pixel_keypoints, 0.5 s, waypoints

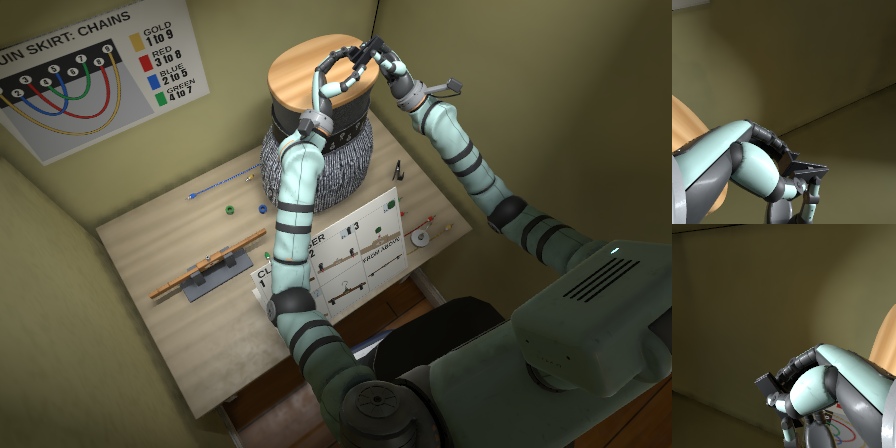R 65 -310 759, -60 -4 -80, -43 -83 36, 6, tips 13 30 104, 19 49 105, 4 49 106. L 34 -295 770, 83 -51 -24, 42 84 -33, 29, tips 13 -19 105, 17 -60 106, 3 -61 106. Base. Camera 1890, 9 -41 -91

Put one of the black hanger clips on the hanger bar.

R566273500537246502533235499t501516494i499493498m500493497 L465314500522266504514247496t501479494i500515496m500507498
